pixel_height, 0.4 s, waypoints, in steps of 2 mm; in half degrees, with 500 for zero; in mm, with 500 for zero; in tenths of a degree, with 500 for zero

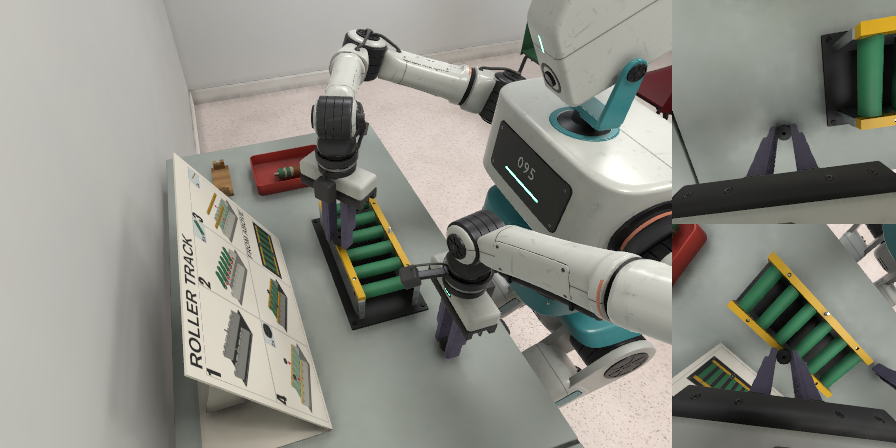R -9 607 589, 0 100 0, 79 0 -61, 25. L 174 678 403, 1 100 0, -28 0 96, 25. Base. Camera 1495, -2 70 72, 100 3 0

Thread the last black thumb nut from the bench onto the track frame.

R338237443500601500475 L447341408500500500475 B499500500
